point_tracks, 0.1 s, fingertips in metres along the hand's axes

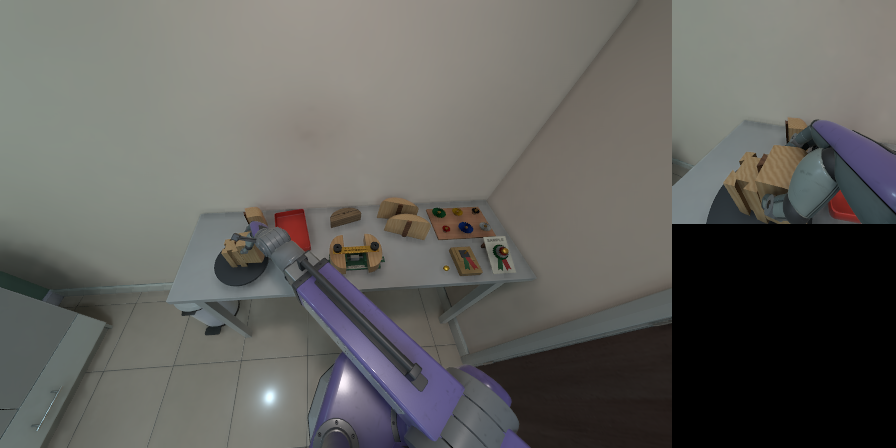R -309 61 763, -64 52 56, -8 -78 62, 50, tips 15 12 123, 21 77 123, 4 78 123, -12 78 120, -28 74 107. Base. Camera 789, 0 -61 -79
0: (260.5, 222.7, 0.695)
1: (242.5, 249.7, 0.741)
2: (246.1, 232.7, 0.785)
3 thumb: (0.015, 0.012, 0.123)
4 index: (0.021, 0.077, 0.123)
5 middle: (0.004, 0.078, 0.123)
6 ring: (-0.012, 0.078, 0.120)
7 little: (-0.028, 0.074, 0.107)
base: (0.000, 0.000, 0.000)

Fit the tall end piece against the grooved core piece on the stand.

0: (262.1, 227.6, 0.715)
1: (245.0, 251.7, 0.766)
2: (247.7, 238.7, 0.800)
3 thumb: (0.015, 0.047, 0.112)
4 index: (0.020, 0.051, 0.118)
5 middle: (0.004, 0.069, 0.121)
6 ring: (-0.012, 0.073, 0.119)
7 little: (-0.027, 0.072, 0.107)
